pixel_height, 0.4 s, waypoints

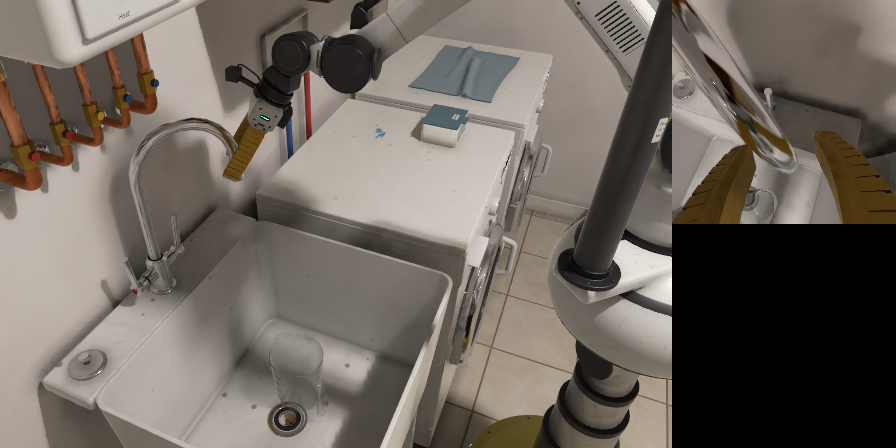R -205 596 939, -53 85 -3, -7 0 100, 61. Camera 1142, 0 62 78, 100 0 0

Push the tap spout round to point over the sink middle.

R239172546499501500499
